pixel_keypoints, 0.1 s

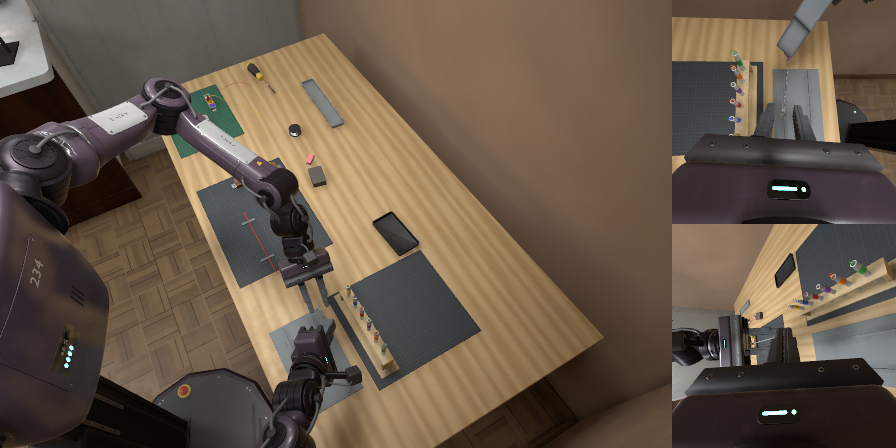R -14 216 914, 25 -40 88, 27 90 33, 1. L -41 182 988, 27 91 32, -92 34 -18, 26. Base. Camera 1905, -5 -55 -83

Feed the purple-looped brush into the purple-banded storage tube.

R477707499493646501495654498 L464538510 B500500500
